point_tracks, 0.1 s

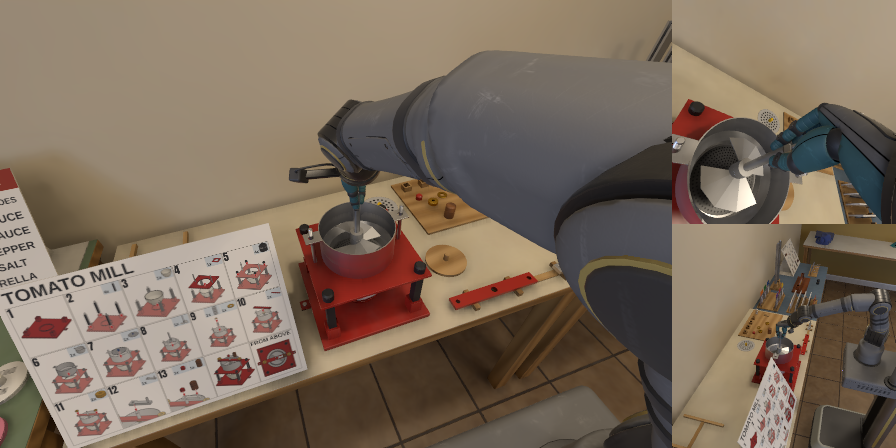R 34 -41 568, 6 71 70, 15 -70 70, 4, tips 10 32 105, 18 49 107, 3 48 106. Base. Camera 1409, -6 -73 -68
0: (352.5, 140.7, 0.484)
1: (353.4, 204.8, 0.560)
2: (354.9, 196.1, 0.576)
3: (0.010, 0.032, 0.105)
4: (0.018, 0.049, 0.107)
5: (0.003, 0.048, 0.106)
base: (0.000, 0.000, 0.000)

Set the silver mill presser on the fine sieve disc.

0: (352.5, 146.5, 0.489)
1: (353.7, 208.2, 0.567)
2: (355.0, 200.8, 0.581)
3: (0.011, 0.043, 0.102)
4: (0.018, 0.043, 0.105)
5: (0.003, 0.044, 0.104)
